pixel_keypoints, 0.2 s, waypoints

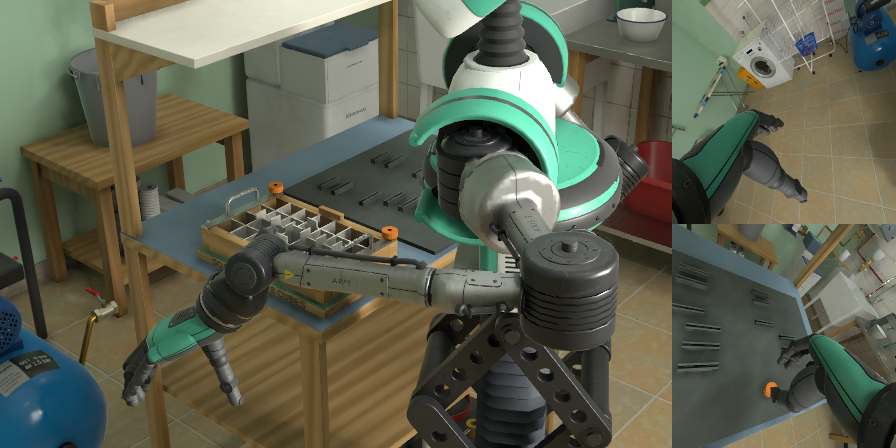R 291 -142 2224, 4 88 47, -22 -45 87, 36, tips 15 22 124, 24 72 125, 6 72 125, -10 40 66, -22 39 60. L -178 200 1270, 3 88 47, 98 8 -20, 96, tips 15 12 123, 21 -106 124, 4 -106 125, -13 -107 122, -28 -104 102. Base. Camera 1833, -3 -88 -47

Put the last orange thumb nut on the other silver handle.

R651347512653433513646418510t500500500i500499500m500500500r500500500l501500500 L342621501397755500306740501 B500500500
